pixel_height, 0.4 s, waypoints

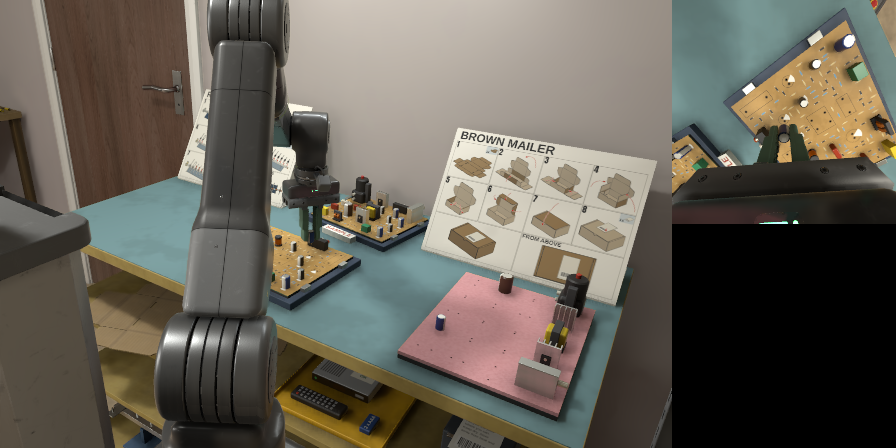R -38 490 1047, 0 100 -1, -92 0 -39, 15. Base. Camera 568, 1 41 91, 100 -3 0

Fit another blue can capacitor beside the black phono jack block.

R310233078500500500494 B500500500
